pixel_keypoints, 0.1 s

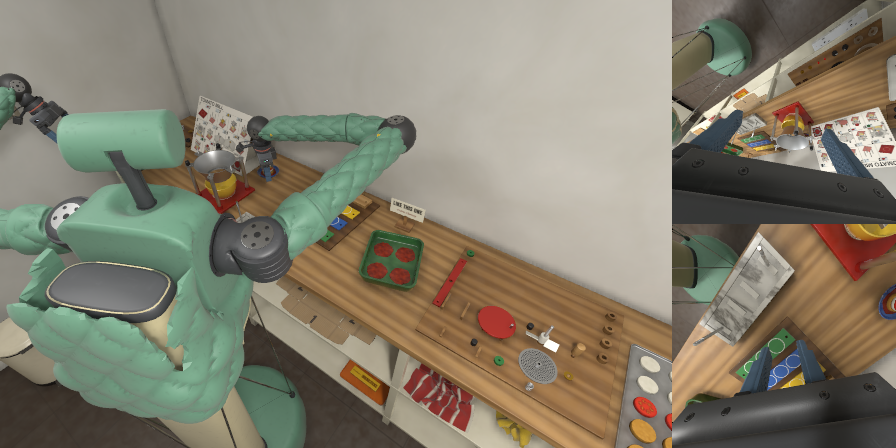R -274 -195 1421, 0 70 71, -32 -67 67, 36. L -966 -320 1306, 43 61 66, -12 -69 71, 110. Base. Camera 1098, -1 -71 -70

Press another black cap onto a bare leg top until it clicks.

R439396491443440490442428491 L206329500245356500231383500 B500500500
